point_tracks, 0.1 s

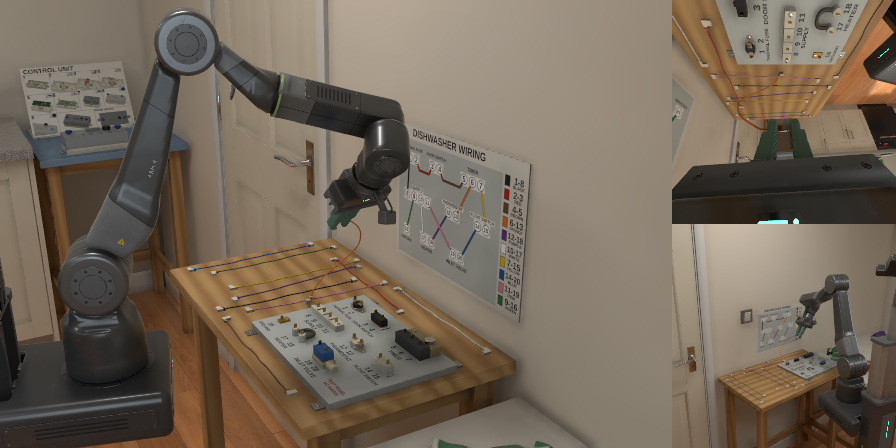R 5 -6 1487, -36 54 76, -82 20 -53, 17. Base. Camera 723, -1 -94 -34
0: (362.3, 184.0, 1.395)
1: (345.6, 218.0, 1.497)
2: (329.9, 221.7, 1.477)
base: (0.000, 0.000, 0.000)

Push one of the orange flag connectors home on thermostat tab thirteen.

0: (389.5, 211.5, 1.375)
1: (367.7, 242.4, 1.475)
2: (358.9, 244.5, 1.465)
